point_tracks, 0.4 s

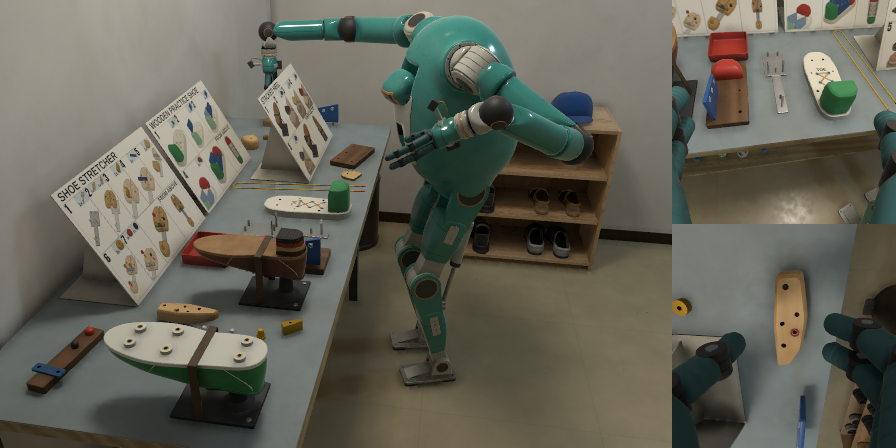R -247 -485 2391, 0 92 39, 10 -39 91, 56, tips 0 -37 146, 12 36 147, -12 36 147. L 156 -176 1483, -82 28 50, 35 -45 82, 126, tips 0 75 145, 12 -74 147, -12 -74 147. Base. Camera 834, 0 -88 -48
0: (268.5, 62.7, 2.344)
1: (267.8, 97.1, 2.357)
2: (271.7, 92.9, 2.426)
3: (0.000, -0.037, 0.146)
4: (0.012, 0.036, 0.147)
5: (-0.012, 0.036, 0.147)
10: (447.5, 130.5, 1.423)
11: (409.0, 137.8, 1.543)
12: (392.6, 159.8, 1.423)
13: (0.000, 0.075, 0.145)
14: (0.012, -0.074, 0.147)
15: (-0.012, -0.074, 0.147)
base: (0.000, 0.000, 0.000)

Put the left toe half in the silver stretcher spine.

0: (269.2, 74.2, 2.364)
1: (268.2, 108.2, 2.377)
2: (272.2, 103.8, 2.446)
4: (0.012, 0.037, 0.147)
base: (0.000, 0.000, 0.001)
